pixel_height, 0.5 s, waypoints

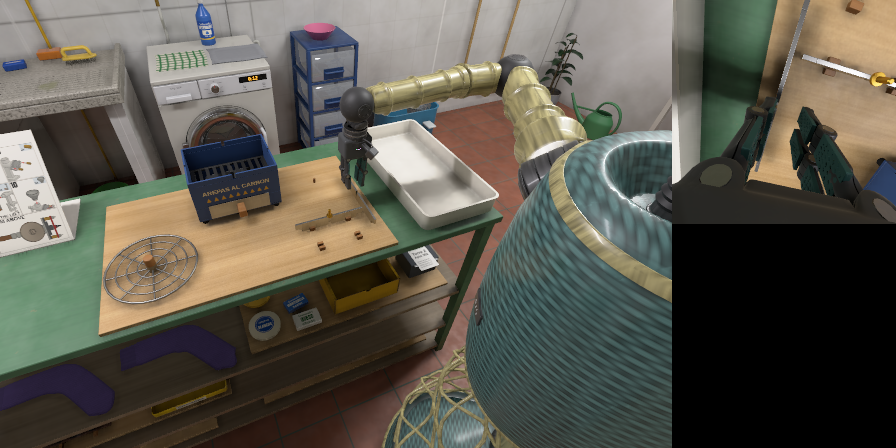R 54 657 880, -1 100 0, -93 -1 -36, 29. Base. Camera 748, 0 69 72, 100 -1 0

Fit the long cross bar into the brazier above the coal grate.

R357182074500501499500 B500500500
